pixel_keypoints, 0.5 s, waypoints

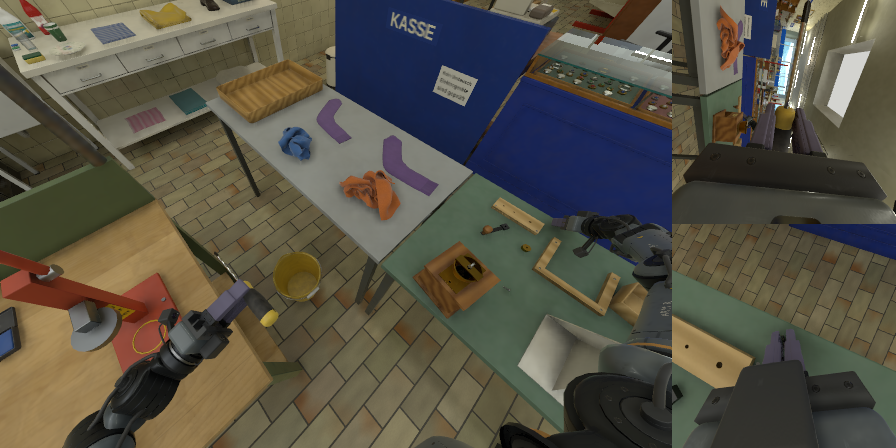R 813 -5 817, 14 -11 98, 98 18 -12, 8. L -180 131 441, 64 -69 33, -6 -47 -88, 27. Base. Camera 711, 0 -53 -85

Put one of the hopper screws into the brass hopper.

R755492465718488470723489472 L357676500406596527410599474 B500500500
